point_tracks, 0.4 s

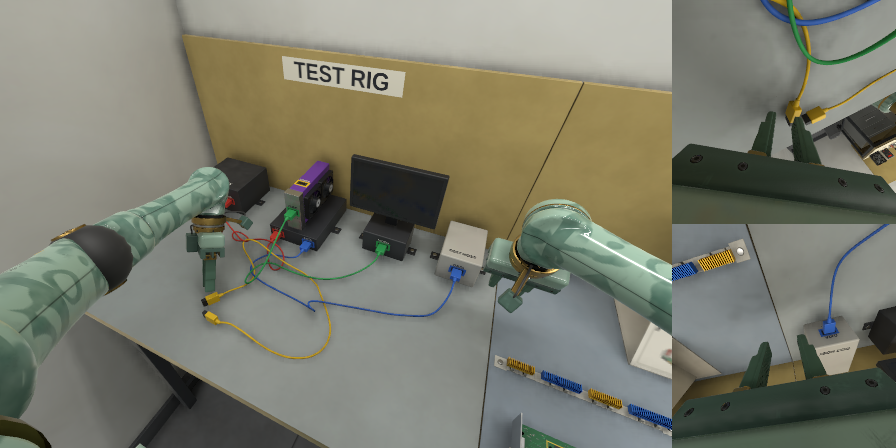R 321 114 599, 15 49 86, -90 -29 32, 36. L -281 132 705, -7 98 16, 48 18 -86, 23. Base. Head 25 41. Camera 598, 0 -75 -66
0: (529.8, 258.6, 0.496)
1: (522.1, 288.9, 0.590)
2: (490.2, 278.4, 0.608)
10: (208.1, 229.3, 0.685)
11: (209.3, 285.8, 0.687)
12: (206.5, 279.3, 0.723)
base: (0.000, 0.000, 0.000)
head: (0.443, 0.718)

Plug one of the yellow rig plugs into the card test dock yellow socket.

0: (529.9, 258.8, 0.496)
1: (522.1, 289.1, 0.590)
2: (490.2, 278.5, 0.608)
10: (211.4, 237.3, 0.679)
11: (212.2, 294.4, 0.680)
12: (209.2, 287.3, 0.717)
